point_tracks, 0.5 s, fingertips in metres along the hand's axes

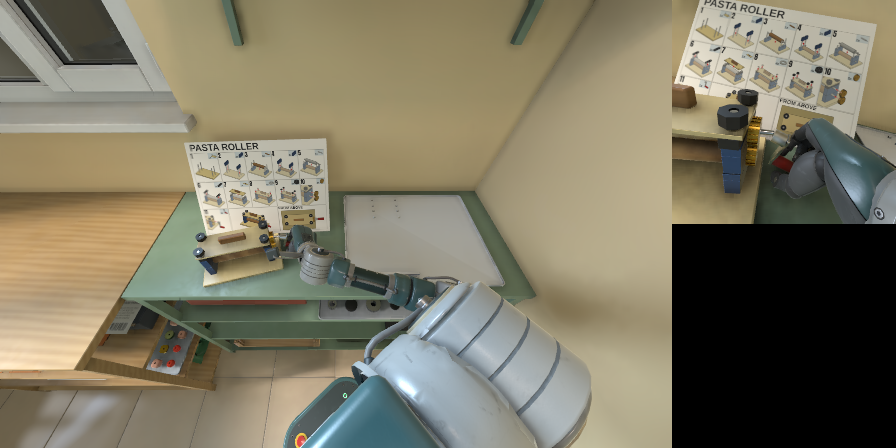R -150 65 724, -49 33 81, 4 -92 40, 14, tips 15 26 124, 15 67 126, 7 43 74, -10 40 66, -21 39 60. Base. Head -39 50. Camera 619, 0 -64 -77
0: (302.4, 231.8, 0.627)
1: (288.0, 248.1, 0.717)
2: (289.3, 238.2, 0.730)
3 thumb: (0.015, 0.026, 0.124)
4 index: (0.015, 0.067, 0.126)
5 middle: (0.007, 0.043, 0.074)
6 ring: (-0.010, 0.040, 0.066)
7 little: (-0.021, 0.039, 0.060)
base: (0.000, 0.000, 0.000)
head: (-0.680, 0.874)

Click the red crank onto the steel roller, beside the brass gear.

0: (302.4, 231.8, 0.627)
1: (288.3, 246.4, 0.719)
2: (289.1, 239.8, 0.728)
3 thumb: (0.015, 0.034, 0.124)
4 index: (0.016, 0.057, 0.125)
5 middle: (0.006, 0.043, 0.074)
7 little: (-0.021, 0.040, 0.059)
